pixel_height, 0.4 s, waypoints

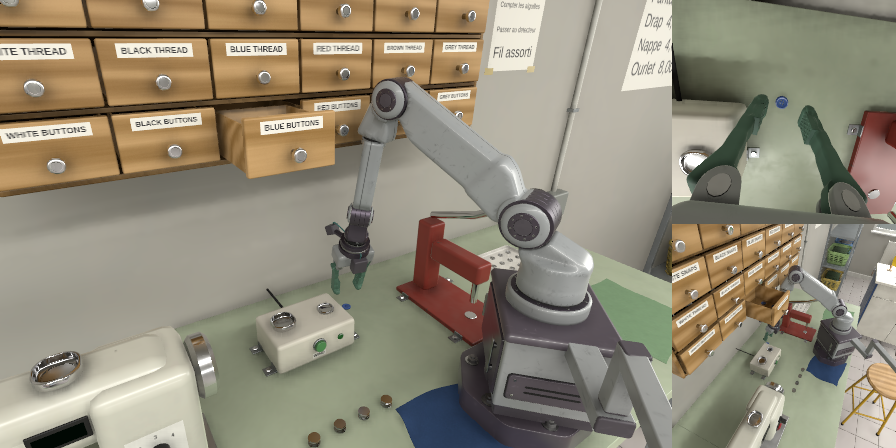R 29 540 832, -11 96 27, 93 0 37, 40. Camera 610, 0 42 91, 100 -1 0

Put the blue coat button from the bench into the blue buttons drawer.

R344301015499492500494
